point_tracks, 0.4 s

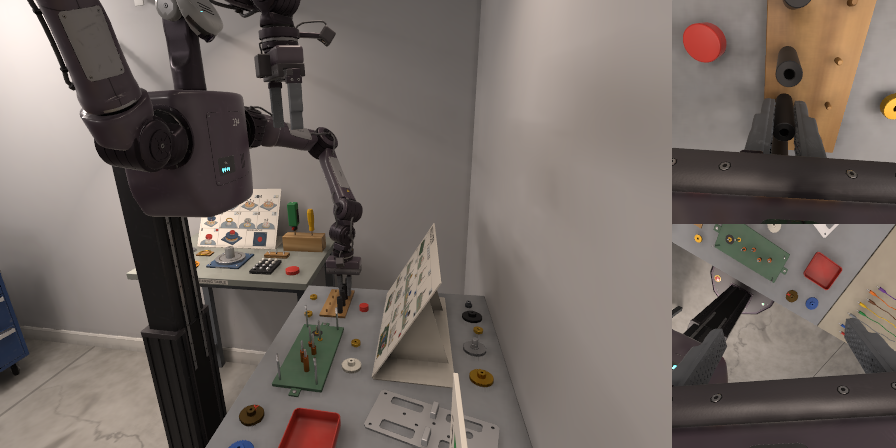R -91 -189 672, 5 95 30, 40 26 -88, 110. L 31 228 1229, 5 95 30, -97 -2 23, 16. Base. Camera 622, -5 -95 -30
0: (279.7, 49.6, 0.635)
1: (276.9, 120.4, 0.729)
2: (296.6, 121.3, 0.614)
10: (342.6, 257.6, 1.193)
11: (339.0, 290.0, 1.233)
12: (349.5, 290.7, 1.225)
base: (0.000, 0.000, 0.000)

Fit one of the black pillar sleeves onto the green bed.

0: (279.7, 49.6, 0.635)
1: (277.0, 120.4, 0.729)
2: (296.7, 121.4, 0.614)
10: (342.0, 248.8, 1.183)
11: (340.8, 282.0, 1.221)
12: (346.6, 282.3, 1.217)
